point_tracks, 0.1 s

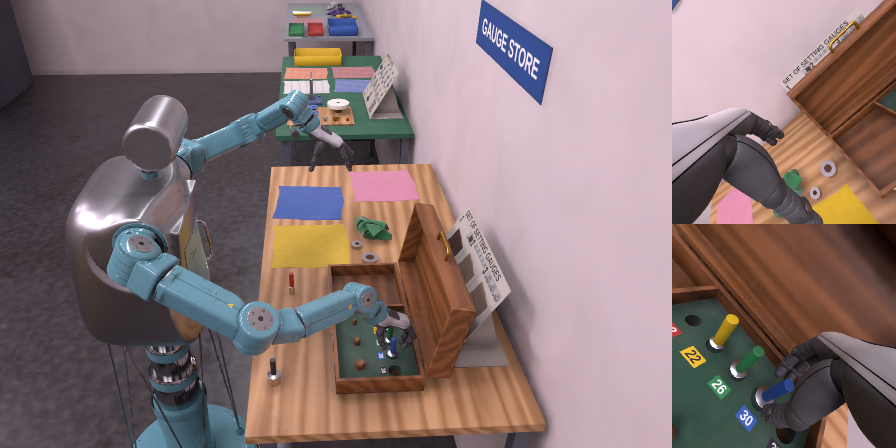R 155 324 1493, 0 85 53, 98 -12 19, 36, tips 15 22 125, 23 72 125, 6 72 126. L -16 -173 1694, 0 85 53, -100 3 -6, 96, tips 15 12 123, 21 -106 124, 4 -106 125. Base. Camera 1143, 0 -84 -53
0: (395.0, 309.2, 1.429)
1: (382.4, 344.8, 1.487)
2: (402.2, 341.6, 1.498)
3: (0.015, 0.022, 0.125)
4: (0.023, 0.072, 0.125)
5: (0.006, 0.072, 0.126)
10: (329.7, 129.9, 1.630)
11: (310.8, 167.1, 1.691)
12: (348.7, 166.0, 1.698)
13: (0.015, 0.012, 0.123)
14: (0.021, -0.106, 0.124)
15: (0.004, -0.106, 0.125)
base: (0.000, 0.000, 0.000)

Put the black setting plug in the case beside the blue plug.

0: (394.0, 299.4, 1.409)
1: (381.2, 335.9, 1.468)
2: (401.4, 332.6, 1.479)
3: (0.016, 0.022, 0.125)
4: (0.023, 0.073, 0.125)
5: (0.006, 0.072, 0.125)
10: (329.7, 129.8, 1.630)
11: (310.8, 167.1, 1.690)
12: (348.6, 166.0, 1.698)
